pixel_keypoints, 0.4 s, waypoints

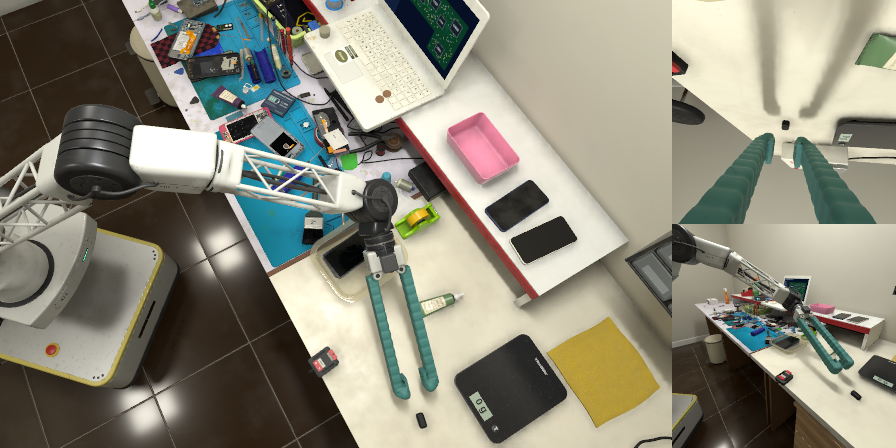R 173 348 1044, 25 97 8, 96 -25 11, 34. Camera 1179, 1 -36 -93

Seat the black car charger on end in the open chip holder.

R570706529572786528595776528
